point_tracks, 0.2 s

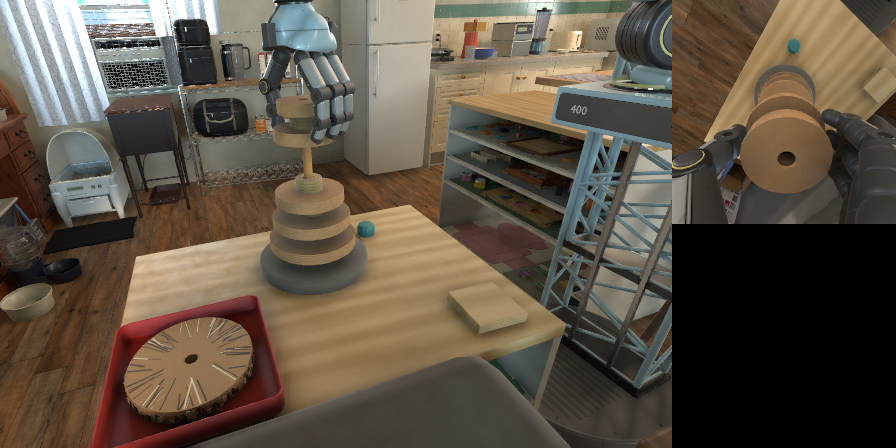R -58 -177 650, 4 89 46, 79 26 -56, 102, tips 0 -61 176, 30 58 178, 0 64 178, -30 57 178. Base. Camera 431, -3 -89 -46
0: (295.8, 43.7, 0.595)
1: (277.0, 116.9, 0.684)
2: (329.0, 124.7, 0.616)
3: (0.000, -0.061, 0.176)
4: (0.030, 0.058, 0.178)
5: (0.000, 0.064, 0.178)
6: (-0.030, 0.057, 0.178)
base: (0.000, 0.000, 0.000)

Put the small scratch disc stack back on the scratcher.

0: (296.0, 47.2, 0.597)
1: (280.0, 120.2, 0.683)
2: (325.6, 127.3, 0.622)
3: (0.000, -0.050, 0.176)
4: (0.030, 0.053, 0.178)
5: (0.000, 0.052, 0.179)
6: (-0.030, 0.054, 0.178)
